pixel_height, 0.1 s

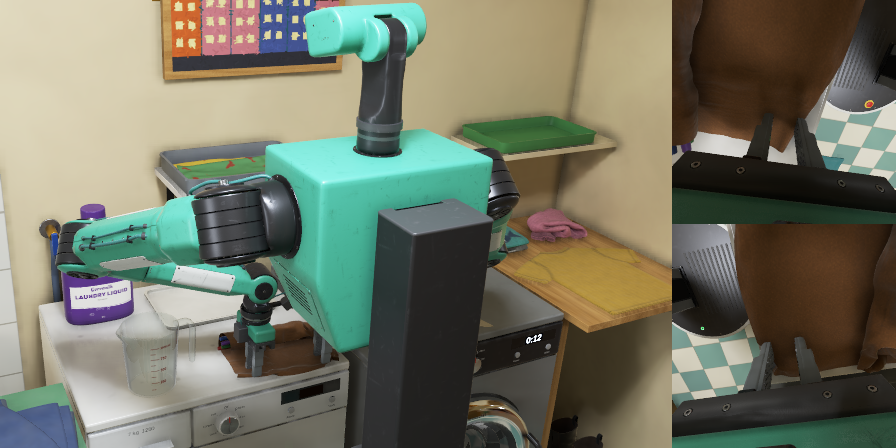R 15 976 1602, -3 100 0, -48 -1 88, 26. L -137 976 1535, -3 100 0, 47 1 -88, 26. Base. Camera 991, 2 38 93, 100 -5 0

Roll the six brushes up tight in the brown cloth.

R321354013 L252367012
